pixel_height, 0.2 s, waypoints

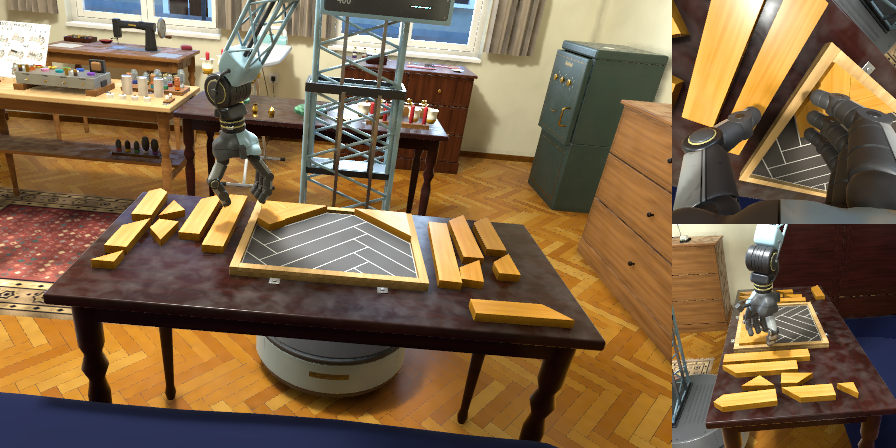R -201 524 1217, 11 99 5, 88 -12 45, 63, tips 0 -44 176, 30 42 178, 0 42 178, -30 42 178. Camera 612, 4 43 90, 100 -8 0

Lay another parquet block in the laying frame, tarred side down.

R221193088498527506501t500500500i500501500m500501500r500501500
